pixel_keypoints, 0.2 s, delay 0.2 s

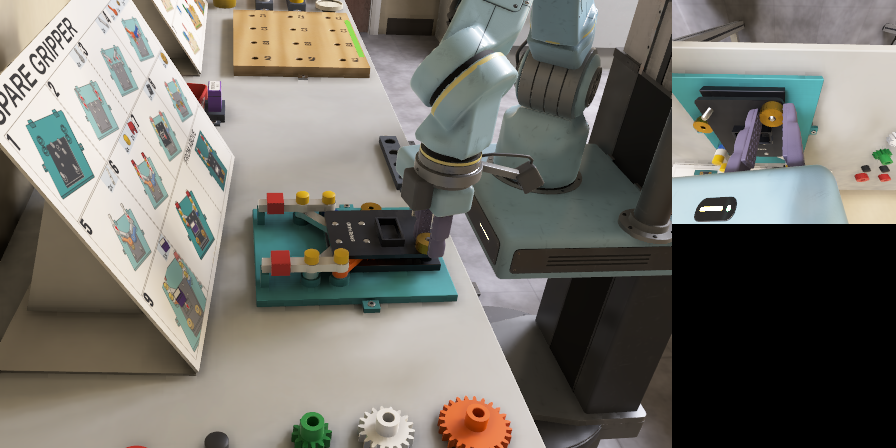R 109 22 774, -7 83 56, 35 54 -76, 25. Camera 1337, 7 -83 -55

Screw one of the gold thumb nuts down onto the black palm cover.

R603383502594514498582538506
